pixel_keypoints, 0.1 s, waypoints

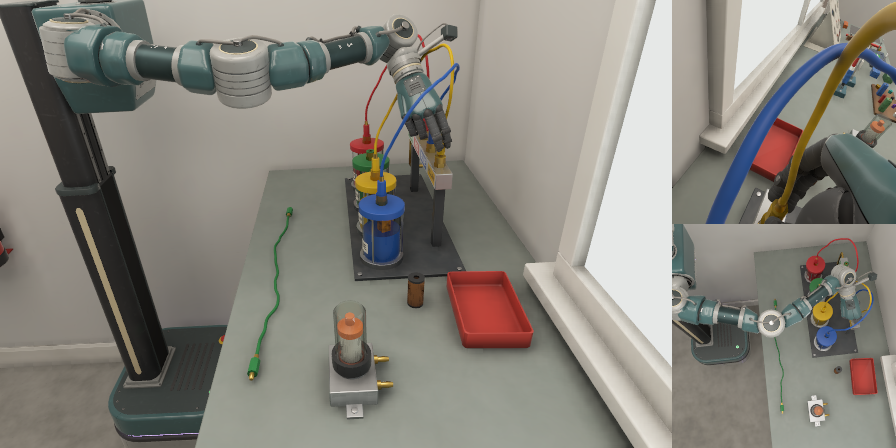R 208 -164 903, 39 79 48, 2 51 -86, 10, tips 15 34 124, 23 59 125, 6 58 125, -10 40 58, -21 41 53. Base. Camera 1356, -5 -87 -49

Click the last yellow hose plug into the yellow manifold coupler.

R585291501602373496605378506t501509498i499496499m500494497r500501499l500500500 B500500500
